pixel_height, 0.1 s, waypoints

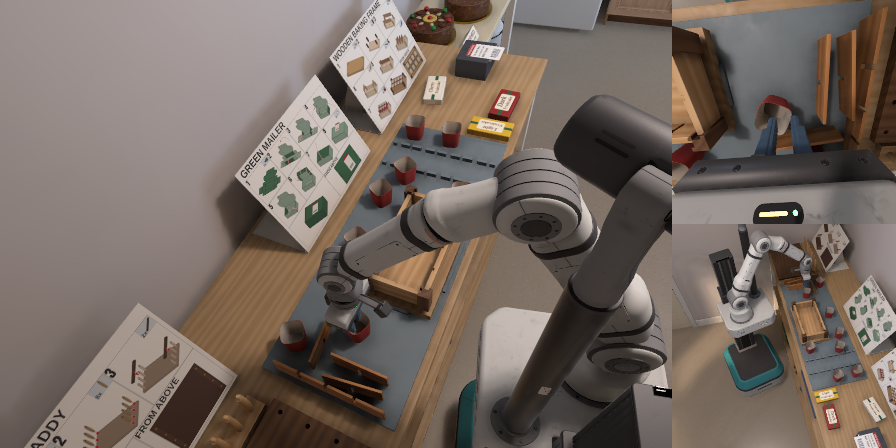R -102 922 434, 0 100 0, -45 0 -89, 18. Base. Camera 1033, -12 79 61, 99 15 0

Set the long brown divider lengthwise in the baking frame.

R312368091500500500500 B500500500
